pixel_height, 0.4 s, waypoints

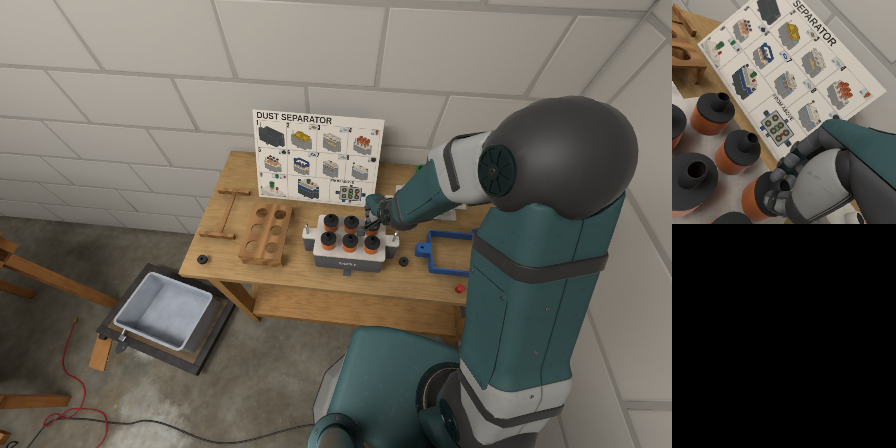R 105 686 433, 0 100 0, -18 0 98, 9, tips 15 34 124, 21 57 125, 4 59 125. Base. Head 21 58. Camera 826, 0 85 53, 100 0 0

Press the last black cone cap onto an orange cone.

R371221140500500500503t500497500i500502500m500502500 B500500500
